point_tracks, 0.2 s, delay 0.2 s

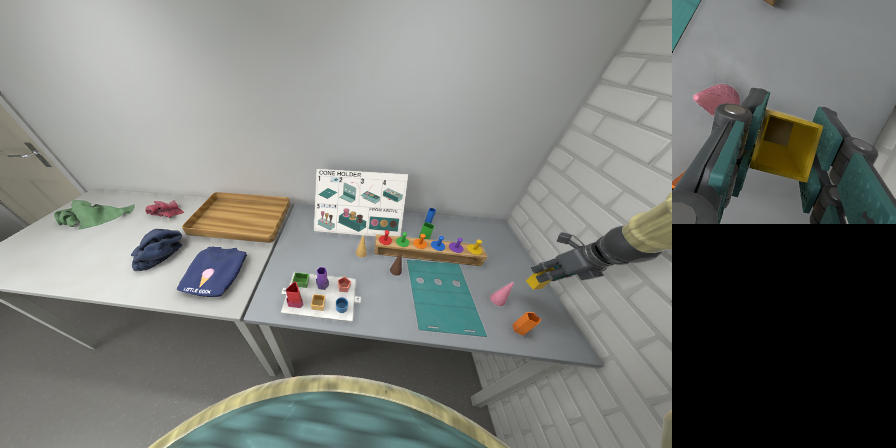R 683 158 725, -4 49 87, 99 -8 9, 33. Base. Camera 1569, 0 -75 -66
0: (583.0, 259.0, 0.621)
1: (538.3, 272.6, 0.723)
2: (553.3, 270.9, 0.728)
base: (0.000, 0.000, 0.000)

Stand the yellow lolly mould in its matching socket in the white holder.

0: (562.1, 250.1, 0.593)
1: (520.1, 265.4, 0.696)
2: (533.9, 264.4, 0.699)
